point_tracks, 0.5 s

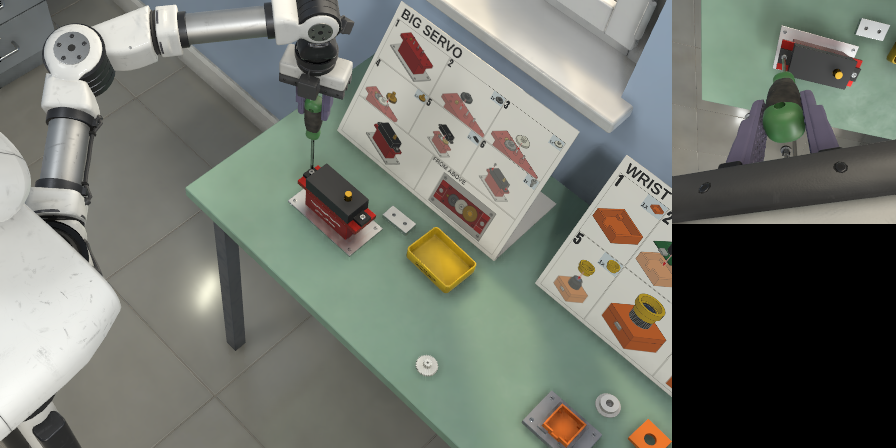R -37 -197 1594, -5 53 85, 95 30 -13, 31. Camera 1494, 5 -54 -84
0: (315.1, 60.7, 1.492)
1: (299.2, 103.7, 1.597)
2: (327.3, 112.1, 1.590)

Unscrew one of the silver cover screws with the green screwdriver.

0: (315.5, 60.1, 1.492)
1: (312.9, 98.1, 1.605)
2: (314.1, 117.1, 1.583)
